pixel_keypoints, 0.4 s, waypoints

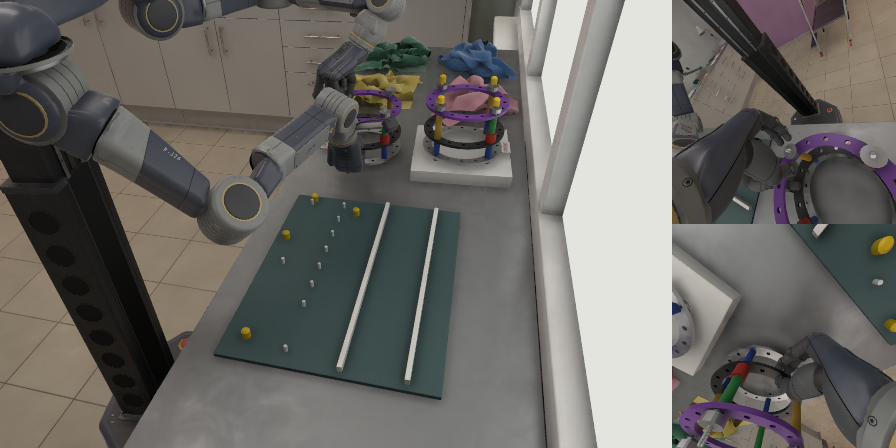R 53 -176 1176, 20 -34 92, -2 94 35, 0, tips 15 39 123, 23 54 125, 6 53 126, -10 43 56, -22 42 51. L 1 -274 1148, 5 79 61, 94 -24 24, 32, tips 15 -23 124, 24 -70 126, 6 -70 126, -10 -41 60, -21 -40 53. Base. Camera 641, -4 -79 -62

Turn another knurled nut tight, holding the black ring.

R513402500522380500522392500t501525489i499491497m498476482r500499500l500500500 L497240500504311513494327487t500502500i499498499m500498499r499500504l500500504 B500500500
